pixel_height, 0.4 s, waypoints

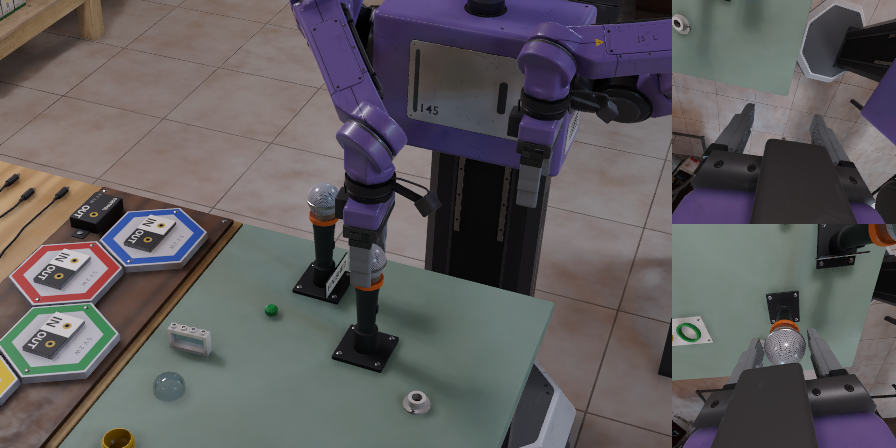R 49 948 1214, 0 100 0, 30 0 95, 64. L 297 886 1330, 0 100 0, 35 0 94, 80. Camera 1118, 0 59 81, 100 0 0

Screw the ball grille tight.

R367261170500466500499 L533181232
